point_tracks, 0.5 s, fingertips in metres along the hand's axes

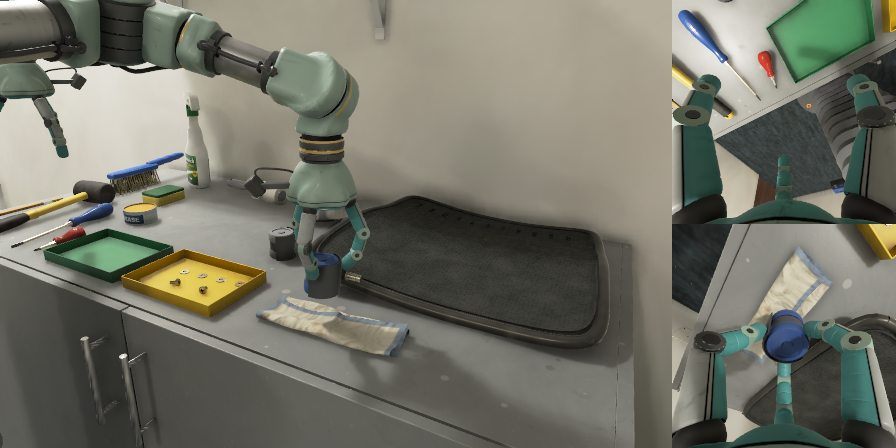R -20 54 689, -1 94 34, 38 -31 87, 49, tips 0 -31 146, 29 16 146, -29 17 146. L -561 -145 898, 0 94 34, 87 17 -47, 142, tips 0 82 147, 71 -41 147, -71 -41 147. Camera 383, 0 -94 -34
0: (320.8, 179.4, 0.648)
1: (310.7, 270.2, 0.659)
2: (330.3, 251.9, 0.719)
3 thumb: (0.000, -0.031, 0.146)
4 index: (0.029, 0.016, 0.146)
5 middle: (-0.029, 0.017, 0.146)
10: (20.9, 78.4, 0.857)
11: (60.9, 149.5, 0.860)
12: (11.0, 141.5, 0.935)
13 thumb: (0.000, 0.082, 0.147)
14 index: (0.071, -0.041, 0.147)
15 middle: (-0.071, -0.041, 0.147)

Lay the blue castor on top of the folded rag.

0: (325.2, 198.9, 0.645)
1: (316.9, 287.4, 0.662)
2: (333.6, 271.9, 0.708)
3 thumb: (0.000, -0.016, 0.141)
4 index: (0.008, 0.006, 0.138)
5 middle: (-0.008, 0.008, 0.139)
10: (20.8, 78.5, 0.857)
11: (60.8, 149.6, 0.860)
12: (10.9, 141.5, 0.936)
